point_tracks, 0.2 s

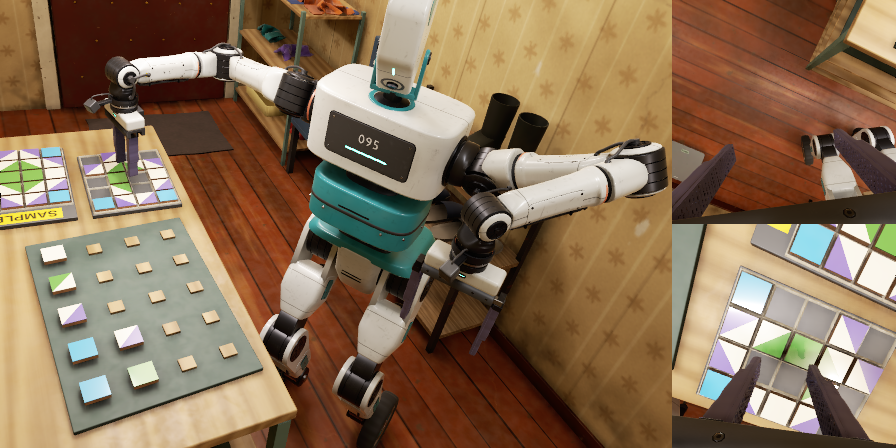R -551 -157 1532, -18 78 60, -64 -56 53, 60. L 190 191 1065, -17 78 60, -86 -42 30, 128. Base. Camera 971, 17 -78 -60
0: (123.7, 123.3, 1.459)
1: (132.6, 171.2, 1.511)
2: (119.0, 155.9, 1.553)
10: (458.5, 279.8, 0.993)
11: (402.7, 308.5, 1.087)
12: (476.4, 346.7, 1.043)
base: (0.000, 0.000, 0.000)

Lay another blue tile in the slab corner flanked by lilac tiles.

0: (118.9, 132.9, 1.419)
1: (130.4, 181.2, 1.473)
2: (112.0, 166.8, 1.508)
10: (458.4, 279.8, 0.993)
11: (402.6, 308.4, 1.087)
12: (476.3, 346.7, 1.043)
